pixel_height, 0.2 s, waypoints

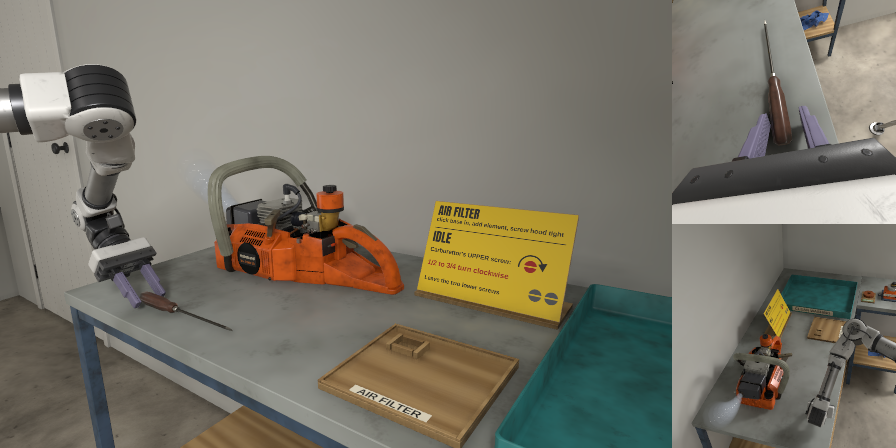R -378 342 846, 60 66 -45, -60 0 -80, 42. Base. Camera 364, -1 24 97, 100 4 0

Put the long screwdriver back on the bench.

R143282045500500500540
